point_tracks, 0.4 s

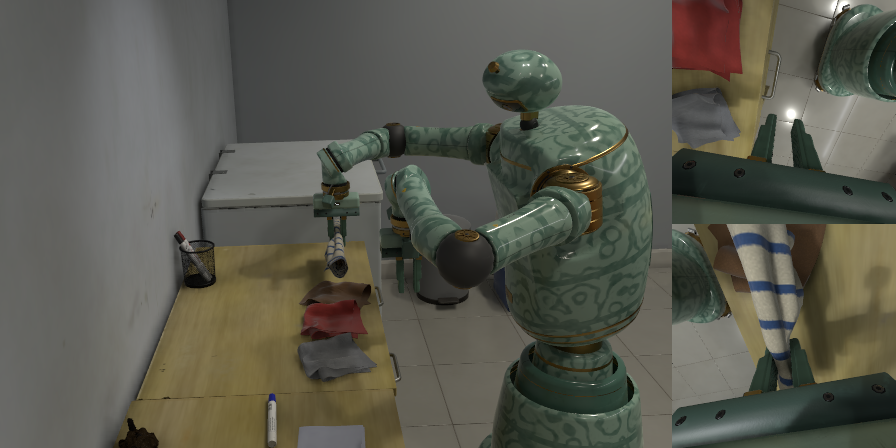R 4 43 1813, 3 94 34, -100 4 -1, 16. L 149 126 1492, 4 94 33, 100 -5 1, 20. Base. Camera 1482, -3 -94 -33
0: (334.9, 194.5, 1.771)
1: (343.8, 240.2, 1.813)
2: (329.3, 240.8, 1.812)
10: (407.1, 229.6, 1.453)
11: (417.5, 284.3, 1.493)
12: (397.9, 285.3, 1.492)
base: (0.000, 0.000, 0.000)

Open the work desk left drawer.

0: (335.0, 194.3, 1.772)
1: (342.8, 240.1, 1.813)
2: (330.5, 240.6, 1.812)
10: (407.2, 229.5, 1.453)
11: (417.5, 284.2, 1.493)
12: (398.0, 285.2, 1.492)
base: (-0.005, 0.006, -0.001)
